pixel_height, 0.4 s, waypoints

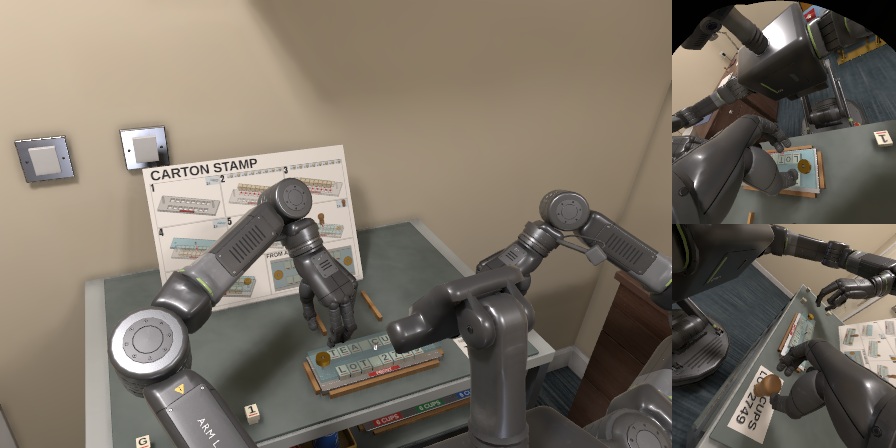R 316 630 734, -2 100 -1, -92 -2 -40, 34, tips 15 22 125, 24 71 126, 6 71 126, -10 40 66, -22 39 60. L 2 604 654, 1 100 -1, -74 2 67, 33, tips 15 -23 124, 24 -71 126, 7 -71 126, -10 -41 65, -21 -39 59. Base. Camera 723, 2 52 85, 100 -4 0

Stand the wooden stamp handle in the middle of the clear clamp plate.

R496316088500500500499t500500500i500500500m500500500r500500499l500500500 L323329119500500500500t500500500i500500500m500500500r500500500l500500500 B500500500
